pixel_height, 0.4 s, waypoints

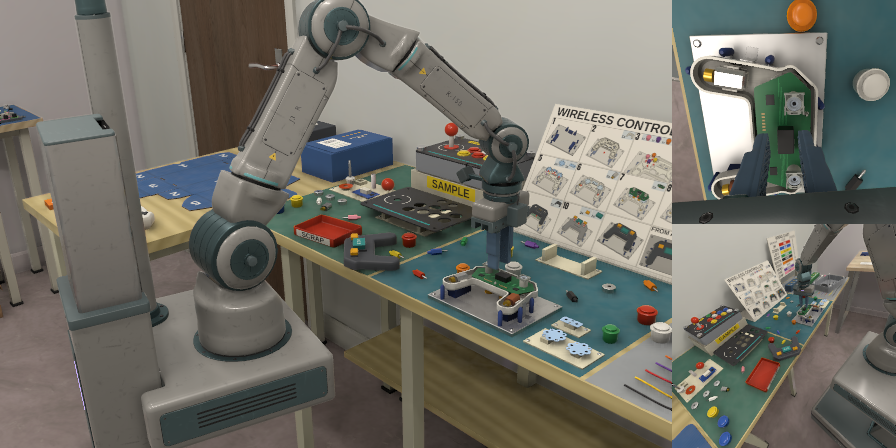R 270 570 1215, 0 100 0, 74 0 67, 24. Base. Camera 649, -2 37 93, 100 5 0

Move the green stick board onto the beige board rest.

R503263072500508499500 B500500500
